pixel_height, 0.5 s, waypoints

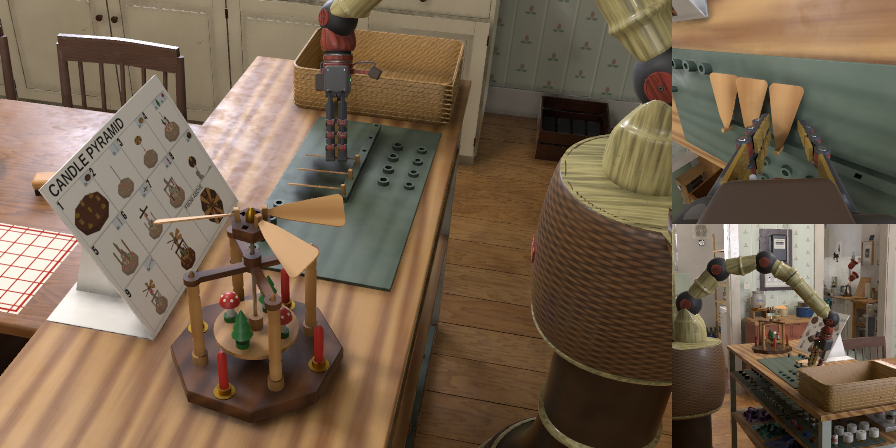R 19 863 1526, 1 91 -42, 9 41 91, 45. Base. Camera 907, 1 57 82, 100 -2 0

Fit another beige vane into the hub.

R336151040500500500460 B500500500
